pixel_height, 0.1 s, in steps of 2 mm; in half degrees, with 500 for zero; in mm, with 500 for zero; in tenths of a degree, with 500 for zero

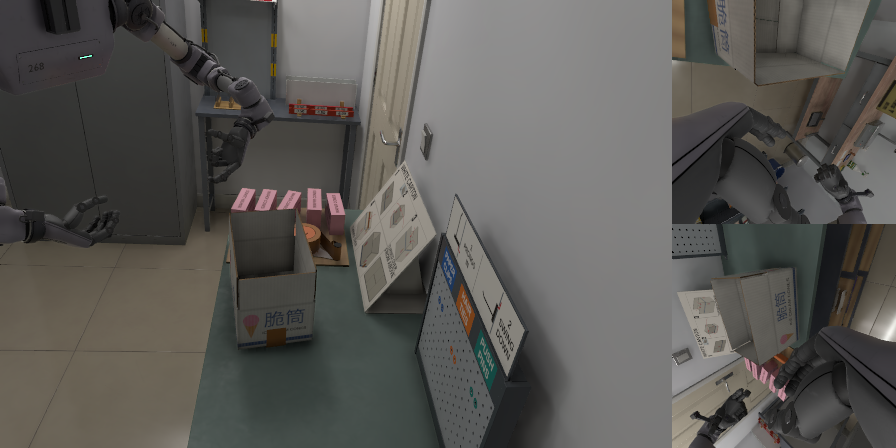R -431 600 945, 44 -22 87, 43 90 1, 22, tips 15 28 125, 22 65 125, 5 66 125, -12 66 122, -32 67 109. L -263 594 1218, -56 -23 -79, -8 -94 34, 96, tips 15 12 123, 26 -106 124, 5 -107 125, -11 -40 67, -27 -37 59. Base. Camera 1803, 4 53 84, 100 -8 0

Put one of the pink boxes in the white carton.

R106207601500500500501t500501500i500500500m500500500r500500500l500500500 L213155604500500500500t500500500i500500500m500501500r500501501l500500500 B463540442
